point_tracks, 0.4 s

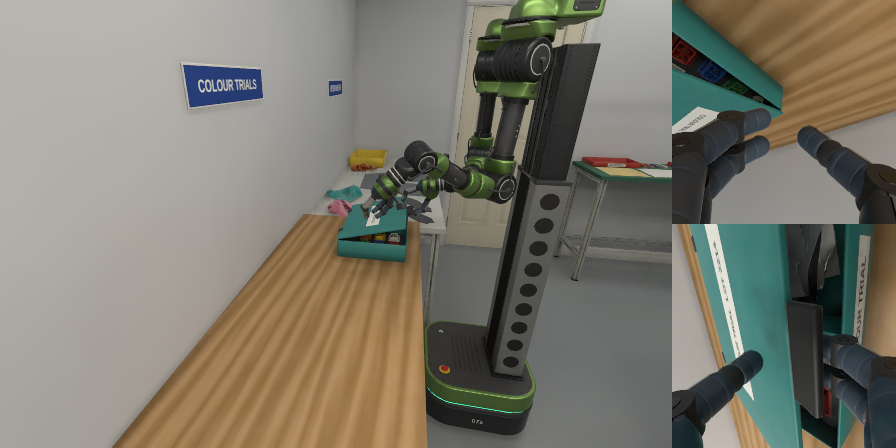R 288 -65 1411, -65 64 41, 73 67 11, 29, tips 0 -24 146, 12 22 146, -12 22 146. L 115 -34 1104, -28 62 74, -84 21 -50, 19, tips 0 19 146, 12 -18 147, -12 -18 147. Base. Camera 1494, 0 -92 -38
0: (428.5, 186.6, 1.362)
1: (401.8, 202.7, 1.409)
2: (410.4, 210.9, 1.414)
3: (0.000, -0.024, 0.146)
4: (0.012, 0.022, 0.146)
5: (-0.012, 0.022, 0.146)
10: (385.9, 186.0, 1.016)
11: (366.3, 213.5, 1.095)
12: (376.0, 211.0, 1.114)
13: (0.000, 0.019, 0.146)
14: (0.012, -0.018, 0.147)
15: (-0.012, -0.018, 0.147)
base: (0.000, 0.000, 0.000)

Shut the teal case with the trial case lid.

0: (429.9, 194.9, 1.373)
1: (403.0, 210.2, 1.420)
2: (411.2, 218.3, 1.425)
4: (0.012, 0.022, 0.145)
5: (-0.012, 0.021, 0.147)
10: (386.0, 186.0, 1.016)
11: (366.3, 213.5, 1.095)
12: (376.0, 211.0, 1.114)
14: (0.012, -0.018, 0.146)
15: (-0.012, -0.018, 0.146)
